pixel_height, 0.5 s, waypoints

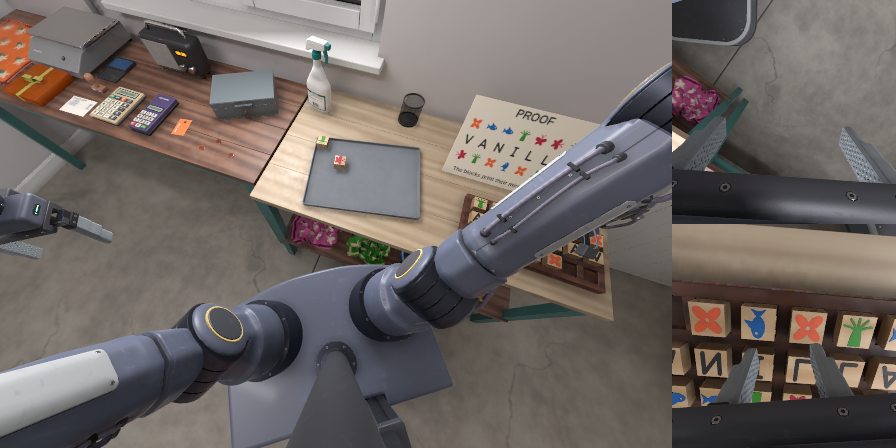R 541 628 236, 0 100 0, -98 0 20, 49. L -478 415 146, 0 100 0, -97 0 -25, 110. Base. Head -14 66. Camera 709, 0 91 41, 100 0 0

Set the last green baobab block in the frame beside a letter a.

R463202080500450501500 L068243295500500500500 B500500500
